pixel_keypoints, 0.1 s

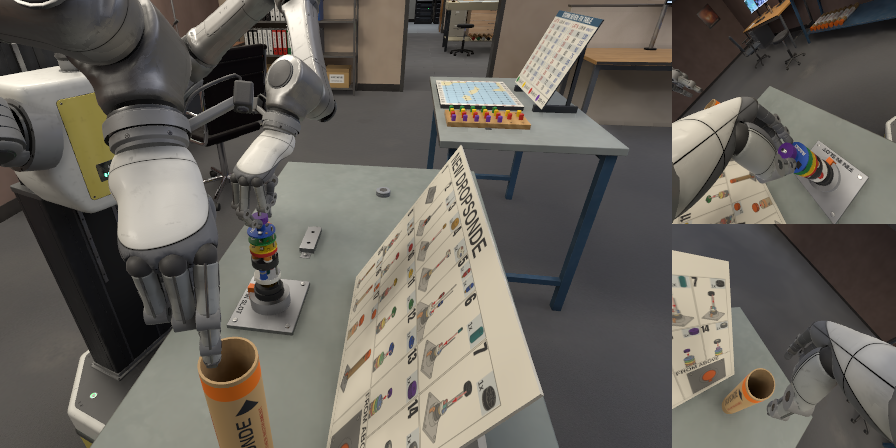R -115 80 360, 2 85 52, 32 49 -81, 48, tips 11 7 134, 16 95 135, 7 47 80, -11 43 71. L -135 -15 714, 2 86 52, 50 -46 74, 19, tips 16 -32 134, 25 -68 135, 7 -67 135, -11 -44 68. Base. Camera 566, -1 -86 -52

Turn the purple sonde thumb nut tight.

R342453501369599496374670506t500500500i500500500m499500500r500500500 L414390499429483488417489511t502478492i498512496m499512496r500500498 B500500500
